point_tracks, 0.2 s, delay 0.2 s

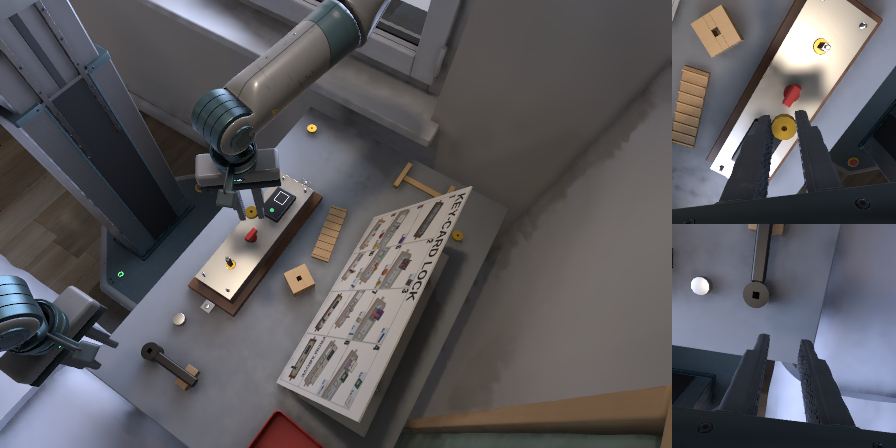R -403 219 702, -6 45 89, -51 76 -41, 30. L -164 -24 792, -5 44 89, -99 10 -11, 24. Base. Camera 852, 5 -45 -89
0: (61.9, 336.8, 0.595)
1: (110.4, 338.2, 0.712)
2: (88.6, 364.0, 0.692)
10: (240.5, 176.8, 0.684)
11: (238.8, 211.7, 0.790)
12: (261.6, 209.5, 0.794)
base: (0.000, 0.000, 0.000)

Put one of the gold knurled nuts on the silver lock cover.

0: (61.8, 336.9, 0.595)
1: (110.4, 338.3, 0.712)
2: (88.6, 364.0, 0.692)
10: (184.4, 231.4, 0.678)
11: (192.7, 260.1, 0.782)
12: (210.7, 256.8, 0.787)
